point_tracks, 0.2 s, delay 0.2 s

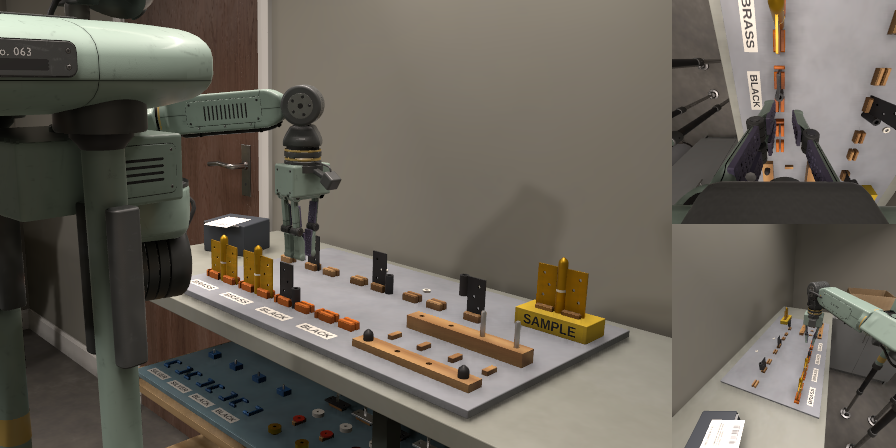R -59 40 1247, -1 98 21, 73 -13 67, 21. Base. Camera 425, 2 -98 -21
0: (301.7, 178.1, 1.222)
1: (292.4, 247.8, 1.233)
2: (310.3, 244.3, 1.260)
base: (0.000, 0.000, 0.000)

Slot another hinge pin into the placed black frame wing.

0: (347.0, 182.4, 1.172)
1: (336.9, 255.1, 1.183)
2: (354.6, 251.2, 1.210)
